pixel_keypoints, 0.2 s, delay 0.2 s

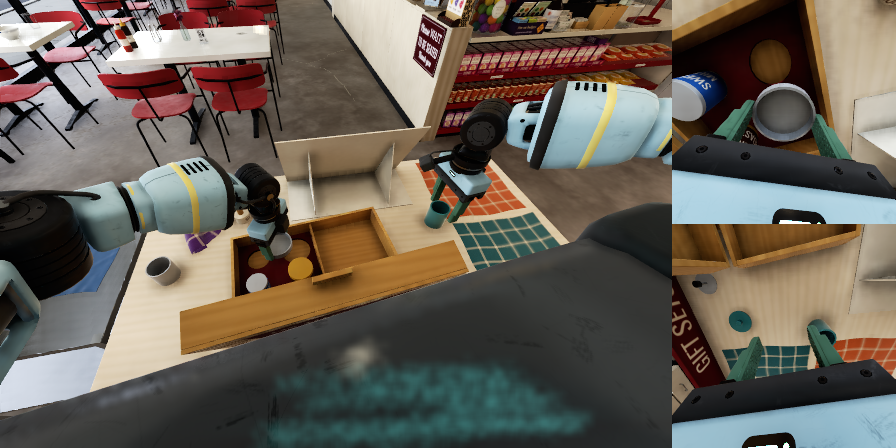R 261 -42 590, -1 63 78, -31 -74 60, 63. L -160 50 659, 0 61 79, 28 -76 59, 80. Base. Head -17 52. Camera 621, 0 -62 -78

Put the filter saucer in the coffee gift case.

R627412500 L446484531459508521447546532 B500500500 E499500
